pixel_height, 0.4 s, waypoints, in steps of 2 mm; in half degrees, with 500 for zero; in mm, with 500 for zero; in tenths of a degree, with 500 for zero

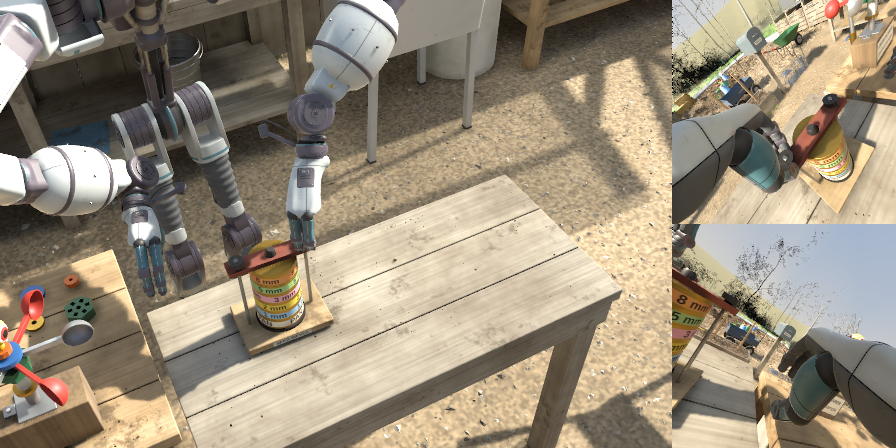R -436 1155 990, 12 79 -59, 16 -61 -78, 50, tips 21 23 153, 33 93 155, 9 93 154. L -116 1074 1040, 1 100 -1, 3 1 100, 20, tips 31 -40 152, 31 -86 155, 8 -75 153. Base. Camera 2088, -4 71 70, 100 5 0

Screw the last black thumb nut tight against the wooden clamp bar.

R156283466500500499501t500500501i500501499m500500500 L303233507500527501485t487471488i500528491m500509496 B501500500
